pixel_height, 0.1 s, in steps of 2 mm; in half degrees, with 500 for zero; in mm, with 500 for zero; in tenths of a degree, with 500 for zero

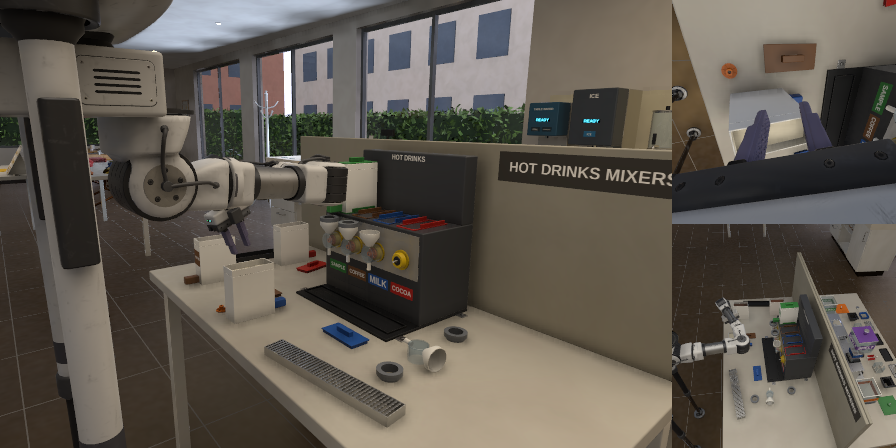R -262 323 1187, 26 94 20, 60 -32 73, 36. Base. Camera 1246, 0 21 98, 100 0 0

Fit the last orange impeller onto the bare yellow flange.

R227260441494525519500 B500500500
